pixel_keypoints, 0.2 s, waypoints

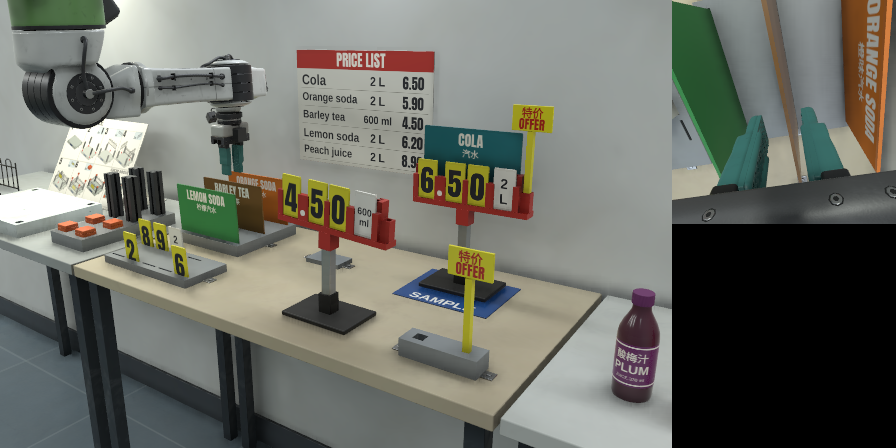R -278 -148 1751, 1 96 29, 60 -24 76, 32. Base. Camera 1389, -2 -96 -30

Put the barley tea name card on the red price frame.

R393365511389433511403428511 B500500500
